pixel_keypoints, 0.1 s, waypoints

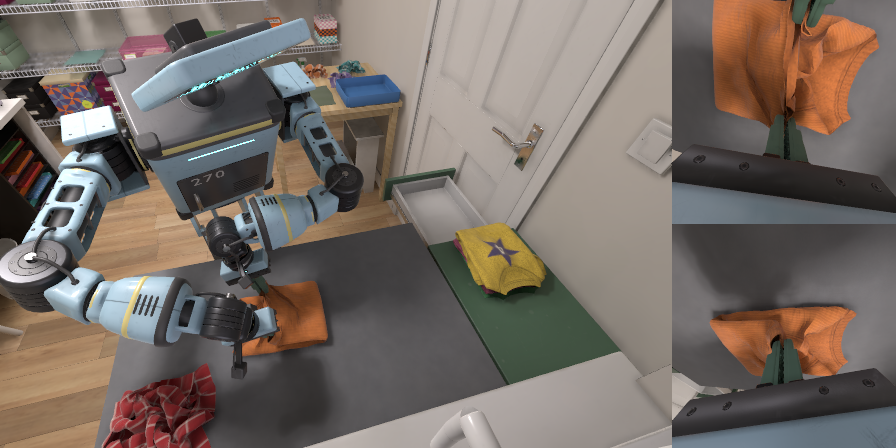R -165 259 746, 18 42 89, -95 32 4, 3. L -196 173 830, 26 70 67, -95 31 4, 4. Base. Camera 1553, 0 -69 -73

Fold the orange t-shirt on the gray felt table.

R409650500434657500428660500 L407554500424596500429594500 B490474500
